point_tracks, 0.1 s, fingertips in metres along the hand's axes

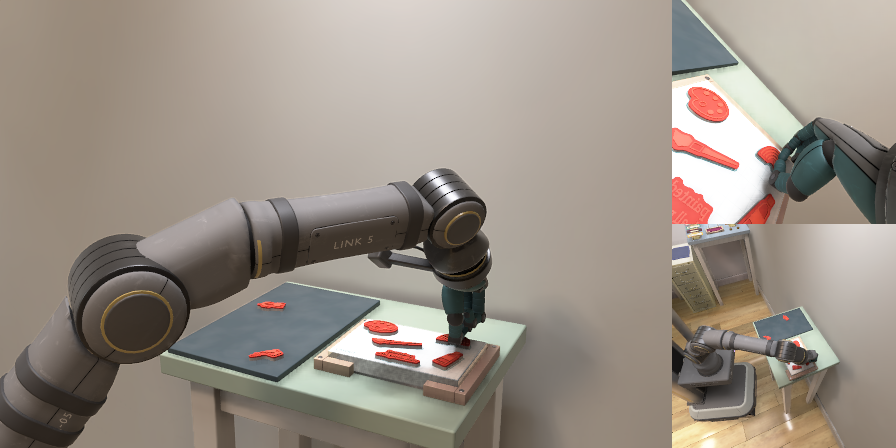R 152 140 834, 1 97 26, 50 -23 84, 0, tips 15 31 91, 16 43 92, 5 36 62. Base. Camera 378, -1 -97 -26
0: (465.7, 243.9, 0.802)
1: (458.5, 342.6, 0.825)
2: (464.3, 336.4, 0.842)
3 thumb: (0.015, 0.031, 0.091)
4 index: (0.016, 0.043, 0.092)
5 middle: (0.005, 0.036, 0.062)
base: (0.000, 0.000, 0.000)

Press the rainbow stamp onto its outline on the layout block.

0: (464.6, 254.6, 0.805)
1: (457.5, 352.7, 0.828)
2: (463.4, 346.3, 0.845)
3 thumb: (0.015, 0.035, 0.091)
